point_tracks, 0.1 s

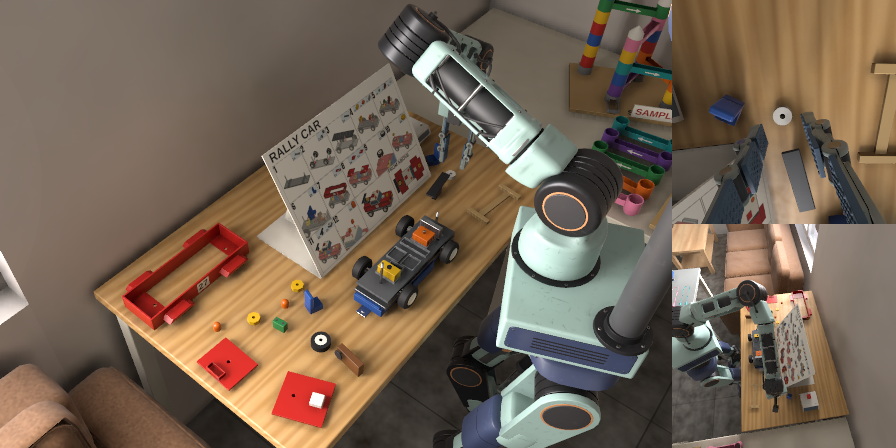R 284 -163 1632, -1 70 72, 86 38 -35, 40. Base. Camera 1138, 1 -69 -73
0: (460.6, 114.8, 1.546)
1: (441.8, 151.0, 1.643)
2: (464.9, 159.7, 1.621)
base: (0.000, 0.000, 0.000)

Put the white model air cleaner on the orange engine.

0: (460.3, 116.0, 1.549)
1: (441.5, 151.7, 1.647)
2: (464.5, 160.4, 1.626)
